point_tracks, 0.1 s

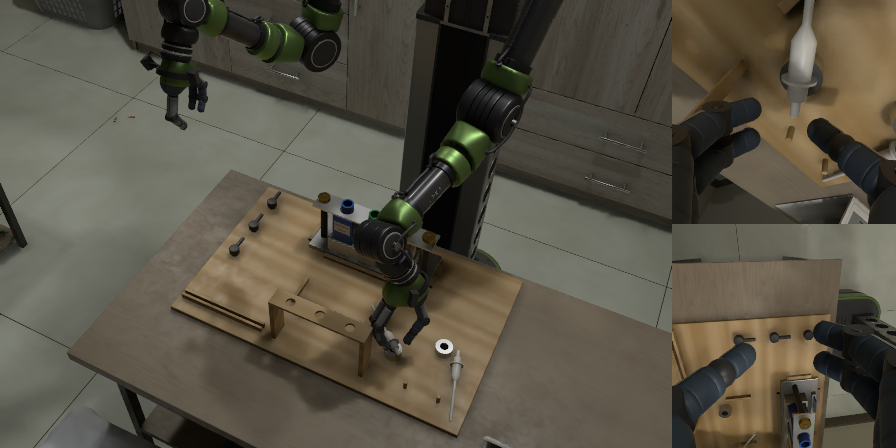R -308 -231 1546, 4 59 81, 38 -76 53, 39, tips 0 -28 145, 12 28 147, -12 28 146. L 120 227 1455, -12 89 45, 94 -4 33, 32, tips 0 25 145, 12 -24 147, -12 -24 146. Base. Camera 1298, 1 -68 -73
0: (175.9, 70.0, 1.448)
1: (181.2, 122.7, 1.530)
2: (195.0, 103.6, 1.561)
3: (0.000, -0.028, 0.145)
4: (0.012, 0.028, 0.147)
5: (-0.012, 0.028, 0.146)
10: (405.3, 286.3, 1.401)
11: (407.4, 336.5, 1.463)
12: (383.5, 338.9, 1.446)
13: (0.000, 0.025, 0.145)
14: (0.012, -0.024, 0.147)
15: (-0.012, -0.024, 0.146)
base: (0.000, 0.000, 0.000)

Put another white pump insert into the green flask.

0: (175.6, 70.3, 1.448)
1: (180.9, 123.1, 1.530)
2: (194.9, 103.8, 1.561)
3: (0.000, -0.029, 0.145)
10: (405.4, 289.0, 1.402)
11: (406.3, 336.3, 1.472)
12: (382.3, 338.9, 1.455)
13: (0.000, 0.026, 0.145)
14: (0.012, -0.023, 0.147)
